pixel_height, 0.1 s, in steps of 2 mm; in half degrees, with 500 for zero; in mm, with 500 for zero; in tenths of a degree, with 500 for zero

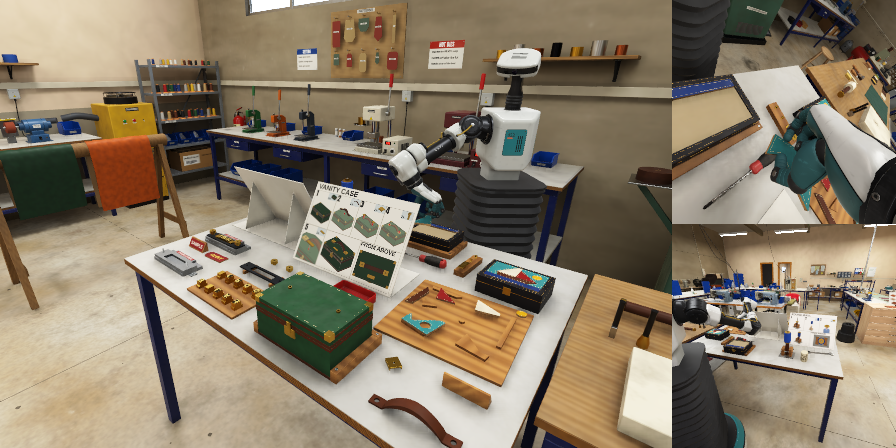R 328 479 1243, 0 100 -1, 98 0 -21, 11, tips 18 28 107, 18 64 109, 7 44 65, -10 42 57, -21 41 52. Base. Camera 1457, 0 37 93, 100 0 0

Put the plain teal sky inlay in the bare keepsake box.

R427218489500500500489t499502498i501495498m500500500r500500500l500501499 B482500468
